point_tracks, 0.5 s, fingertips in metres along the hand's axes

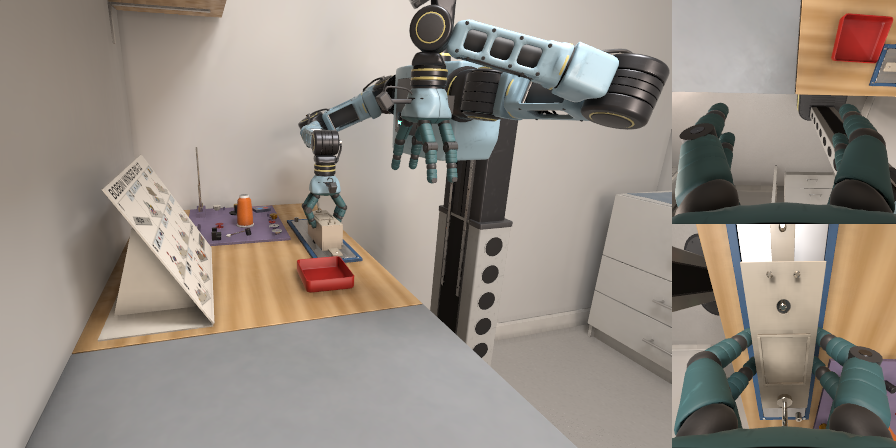R -34 -9 1183, -2 96 28, -95 7 -30, 52, tips 19 -34 130, 19 34 131, -19 34 131, -19 -34 131. L 151 -98 728, -2 96 29, -31 -28 91, 112, tips 19 66 131, 19 -66 131, -19 -66 131, -19 66 131. Base. Camera 406, 2 -96 -29
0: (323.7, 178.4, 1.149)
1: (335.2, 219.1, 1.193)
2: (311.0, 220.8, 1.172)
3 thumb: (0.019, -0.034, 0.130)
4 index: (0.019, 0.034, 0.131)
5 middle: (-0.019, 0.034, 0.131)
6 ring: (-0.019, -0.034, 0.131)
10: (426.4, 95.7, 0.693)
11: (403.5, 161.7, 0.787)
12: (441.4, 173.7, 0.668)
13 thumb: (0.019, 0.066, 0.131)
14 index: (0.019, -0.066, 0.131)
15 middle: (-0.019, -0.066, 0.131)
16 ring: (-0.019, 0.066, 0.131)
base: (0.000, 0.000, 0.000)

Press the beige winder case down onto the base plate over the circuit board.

0: (323.8, 182.2, 1.152)
1: (332.7, 222.9, 1.194)
2: (313.6, 224.2, 1.178)
3 thumb: (0.019, -0.016, 0.127)
4 index: (0.018, 0.007, 0.123)
5 middle: (-0.020, 0.007, 0.123)
6 ring: (-0.020, -0.009, 0.125)
10: (426.4, 95.7, 0.693)
11: (403.4, 161.7, 0.787)
12: (441.3, 173.7, 0.668)
